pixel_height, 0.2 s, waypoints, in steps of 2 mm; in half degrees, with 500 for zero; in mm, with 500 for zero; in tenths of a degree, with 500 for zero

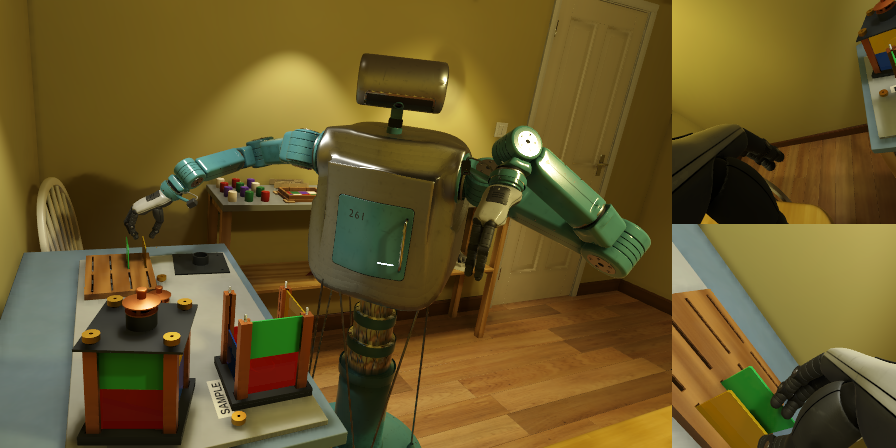R -500 493 1310, -17 97 15, -89 -8 -44, 27, tips 15 26 124, 24 68 125, 6 68 125. L 288 284 800, 0 100 0, 42 0 91, 96, tips 15 12 123, 21 -106 124, 4 -106 125. Base. Camera 1384, 3 29 96, 99 -11 0

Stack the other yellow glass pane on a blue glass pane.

R143236441500500500492t500504500i500496500m500495500 L477260550 B500500500
